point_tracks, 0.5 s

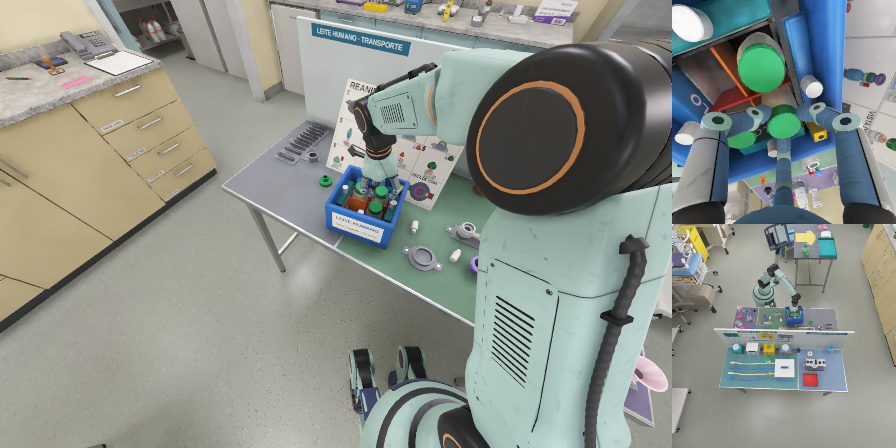R 133 -96 661, 21 51 84, 92 -38 0, 33, tips 0 -25 146, 20 12 146, -22 12 146. Base. Head -3 55. Camera 593, 0 -58 -82
0: (378.5, 160.0, 0.560)
1: (371.9, 193.7, 0.661)
2: (388.6, 186.9, 0.661)
3: (0.000, -0.025, 0.146)
4: (0.020, 0.012, 0.146)
5: (-0.022, 0.012, 0.146)
base: (0.000, 0.000, 0.000)
head: (-0.050, 0.958)

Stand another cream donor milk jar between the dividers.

0: (378.0, 162.7, 0.567)
1: (373.9, 194.7, 0.667)
2: (385.8, 189.8, 0.667)
3: (0.000, -0.017, 0.143)
4: (0.010, 0.007, 0.142)
5: (-0.011, 0.006, 0.142)
